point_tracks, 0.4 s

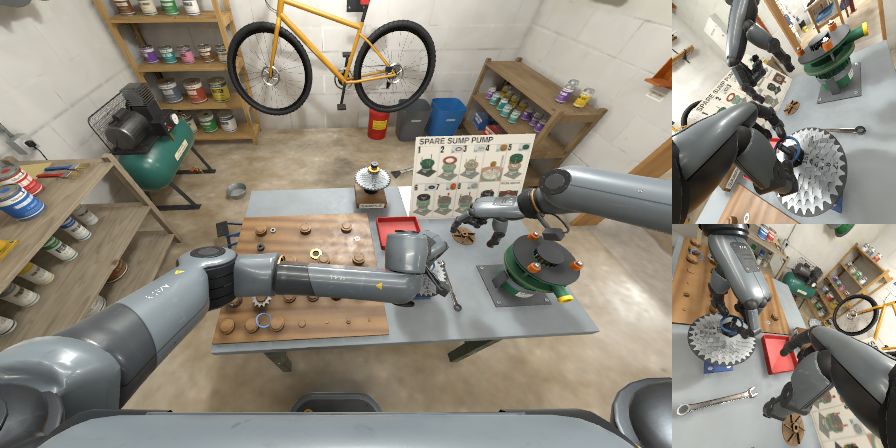R 357 26 624, 1 64 77, -80 -46 39, 50, tips 16 1 124, 28 91 125, 6 44 75, -13 40 66. L 233 102 628, 9 56 83, -72 61 -33, 21, tips 17 -20 108, 26 -71 109, 6 -45 64, -14 -43 56. Base. Head 0 50. Camera 706, 0 -64 -77
0: (495.2, 200.4, 0.532)
1: (485.9, 239.7, 0.611)
2: (458.6, 226.9, 0.638)
3: (0.016, 0.001, 0.124)
4: (0.028, 0.091, 0.125)
5: (0.006, 0.044, 0.075)
6: (-0.013, 0.040, 0.066)
10: (435.6, 239.0, 0.529)
11: (419.1, 267.1, 0.622)
12: (428.5, 256.8, 0.635)
13: (0.017, -0.020, 0.108)
14: (0.026, -0.071, 0.109)
15: (0.006, -0.045, 0.064)
16: (-0.014, -0.043, 0.056)
base: (0.000, 0.000, 0.000)
head: (-0.001, 0.880)

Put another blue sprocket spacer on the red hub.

0: (495.3, 200.5, 0.532)
1: (485.9, 239.8, 0.611)
2: (458.6, 227.0, 0.638)
3: (0.017, 0.002, 0.124)
10: (434.1, 238.6, 0.532)
11: (420.7, 265.4, 0.625)
12: (426.6, 258.8, 0.634)
13: (0.017, -0.024, 0.107)
14: (0.026, -0.066, 0.107)
16: (-0.013, -0.042, 0.057)
head: (-0.003, 0.880)
